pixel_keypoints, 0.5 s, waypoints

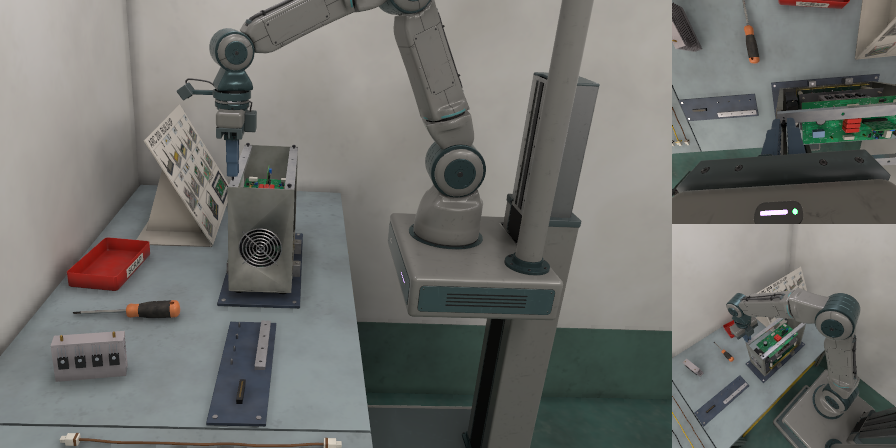R -200 -107 1181, -6 92 38, -4 -38 92, 8. Base. Camera 639, 6 -92 -38

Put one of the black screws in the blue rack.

R407331445407431449407424446 B500500500
